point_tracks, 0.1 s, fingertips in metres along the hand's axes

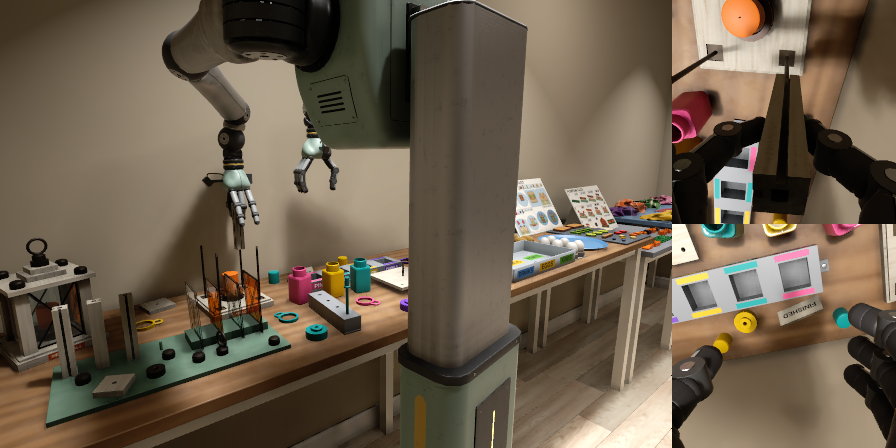R -57 -118 1178, 2 98 18, -90 10 -42, 84, tips 0 -51 145, 23 49 147, 0 51 147, -23 49 147. L -296 -17 1135, 3 99 17, -61 -11 78, 17, tips 0 18 143, 23 -83 143, 0 -16 145, -23 -83 143. Base. Camera 426, -2 -98 -18
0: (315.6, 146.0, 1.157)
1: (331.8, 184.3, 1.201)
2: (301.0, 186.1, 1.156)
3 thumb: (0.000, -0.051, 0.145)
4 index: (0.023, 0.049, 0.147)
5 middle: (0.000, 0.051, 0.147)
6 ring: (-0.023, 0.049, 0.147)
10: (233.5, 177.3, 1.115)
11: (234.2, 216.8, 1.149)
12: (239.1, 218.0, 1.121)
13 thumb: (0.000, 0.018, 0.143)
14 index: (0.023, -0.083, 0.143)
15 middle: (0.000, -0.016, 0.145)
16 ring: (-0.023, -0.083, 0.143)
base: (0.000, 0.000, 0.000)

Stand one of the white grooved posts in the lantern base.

0: (315.6, 146.0, 1.157)
1: (331.8, 184.2, 1.201)
2: (301.0, 186.0, 1.157)
3 thumb: (0.000, -0.052, 0.145)
10: (234.4, 185.8, 1.120)
11: (235.9, 225.0, 1.149)
12: (238.9, 225.9, 1.132)
13 thumb: (0.000, -0.012, 0.127)
14 index: (0.023, -0.082, 0.144)
15 middle: (0.000, 0.026, 0.118)
16 ring: (-0.023, -0.082, 0.144)
